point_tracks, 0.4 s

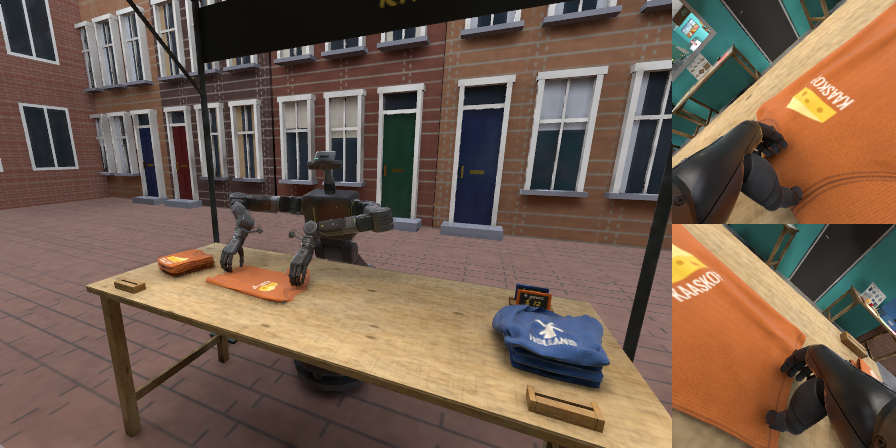R -477 206 1456, 0 97 22, -42 20 -88, 59, tips 15 10 124, 21 84 125, 4 84 125, -13 84 122, -28 87 109. L -159 238 1310, 0 98 22, 43 -20 88, 60, tips 15 -10 124, 21 -84 125, 4 -85 125, -13 -85 122, -27 -87 109. Base. Camera 545, 0 -98 -22
0: (232.8, 242.0, 1.429)
1: (240.5, 263.6, 1.491)
2: (228.5, 269.1, 1.421)
3: (0.015, 0.010, 0.124)
4: (0.021, 0.084, 0.125)
5: (0.004, 0.084, 0.125)
6: (-0.013, 0.084, 0.122)
7: (-0.028, 0.087, 0.109)
10: (297.0, 251.8, 1.284)
11: (302.6, 275.3, 1.346)
12: (292.7, 282.1, 1.275)
13: (0.015, -0.010, 0.124)
14: (0.021, -0.084, 0.125)
15: (0.004, -0.085, 0.125)
16: (-0.013, -0.085, 0.122)
17: (-0.027, -0.087, 0.109)
base: (0.000, 0.000, 0.000)

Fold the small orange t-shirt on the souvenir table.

0: (233.0, 243.2, 1.431)
1: (240.7, 264.7, 1.493)
2: (228.8, 270.2, 1.423)
7: (-0.028, 0.086, 0.109)
10: (297.0, 253.5, 1.286)
11: (302.7, 276.8, 1.347)
12: (292.8, 283.6, 1.277)
13: (0.015, -0.009, 0.124)
17: (-0.027, -0.086, 0.109)
